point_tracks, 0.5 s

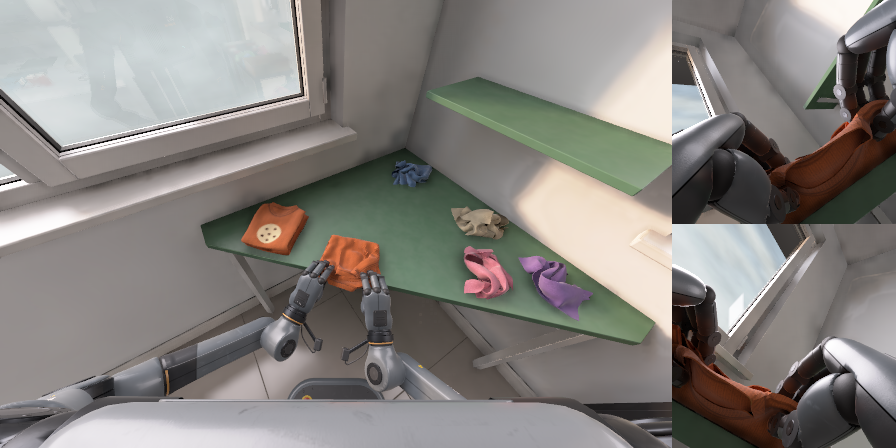R 83 157 638, -9 -50 86, 4 -86 -50, 3, tips 18 37 122, 24 57 124, 6 57 125, -13 51 121. L -23 137 661, 43 -41 80, -20 82 53, 1, tips 18 -39 122, 24 -57 125, 6 -56 125, -13 -50 121. Base. Head 0 50. Camera 1407, 0 -64 -77
0: (374.3, 314.2, 0.534)
1: (363.8, 281.2, 0.644)
2: (364.7, 275.2, 0.632)
3: (0.018, 0.037, 0.122)
4: (0.024, 0.057, 0.124)
5: (0.006, 0.057, 0.125)
6: (-0.013, 0.051, 0.121)
10: (305.6, 296.9, 0.565)
11: (326.7, 271.9, 0.667)
12: (327.9, 266.8, 0.656)
13: (0.018, -0.039, 0.122)
14: (0.024, -0.057, 0.125)
15: (0.006, -0.056, 0.125)
16: (-0.013, -0.050, 0.121)
base: (0.000, 0.000, 0.000)
head: (0.001, 0.881)

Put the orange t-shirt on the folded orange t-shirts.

0: (382.5, 280.5, 0.496)
1: (367.6, 261.1, 0.613)
2: (368.7, 254.3, 0.608)
3: (0.021, 0.062, 0.112)
4: (0.023, 0.041, 0.117)
5: (0.006, 0.048, 0.121)
6: (-0.013, 0.050, 0.121)
10: (308.1, 261.8, 0.526)
11: (328.1, 251.2, 0.637)
12: (329.9, 244.9, 0.632)
13: (0.021, -0.064, 0.111)
14: (0.023, -0.039, 0.118)
15: (0.006, -0.046, 0.121)
16: (-0.013, -0.049, 0.121)
